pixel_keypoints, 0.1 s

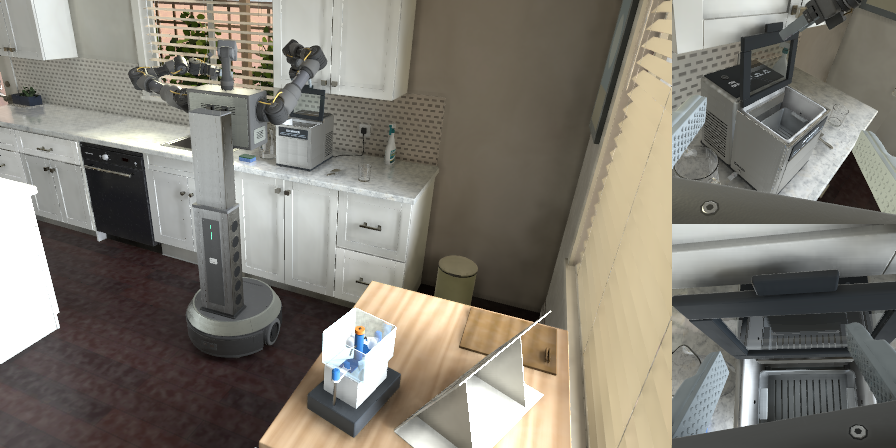R -203 -845 2867, 14 43 89, 97 11 -21, 88. L -619 -878 2783, 95 15 27, 19 42 -89, 110. Base. Camera 1016, 4 -91 -42

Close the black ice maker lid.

R462267503460286505476288501 L374269500 B500500500
